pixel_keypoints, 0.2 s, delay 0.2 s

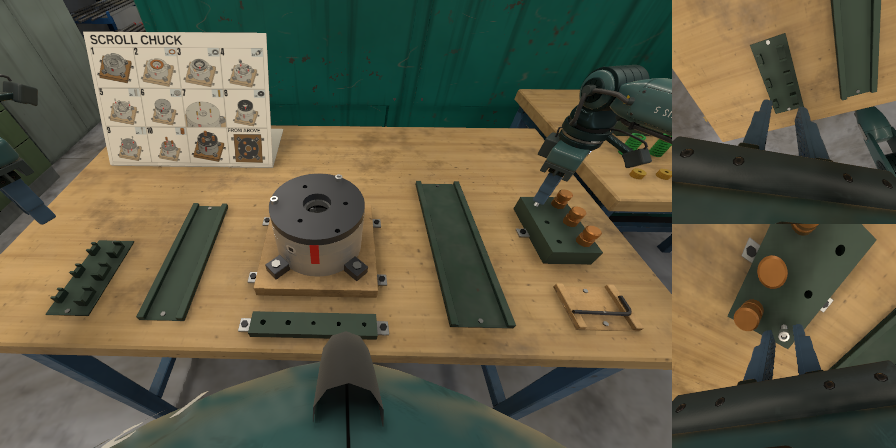R 419 -61 608, 1 69 73, -71 52 -48, 23. L -433 -21 435, 0 67 74, 86 38 -35, 29. Base. Head 2 47. Camera 1331, 0 -68 -73

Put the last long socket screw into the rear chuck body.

R739376504707451494704458512 L133366500
